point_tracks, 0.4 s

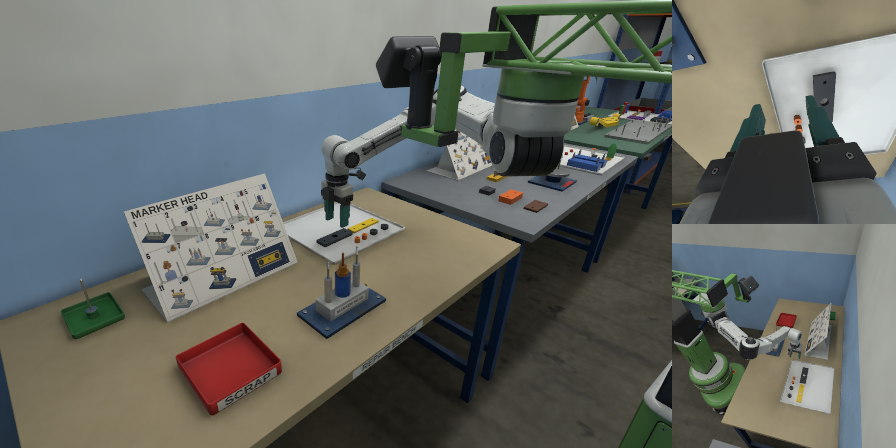R 3 -15 1241, 0 89 46, -68 -34 65, 58. Base. Camera 1484, 0 -89 -45
0: (335.9, 182.7, 1.186)
1: (344.4, 222.4, 1.216)
2: (327.6, 214.3, 1.266)
base: (0.000, 0.000, 0.000)

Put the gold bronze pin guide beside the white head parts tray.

0: (337.8, 183.1, 1.081)
1: (347.1, 226.6, 1.110)
2: (328.7, 217.7, 1.161)
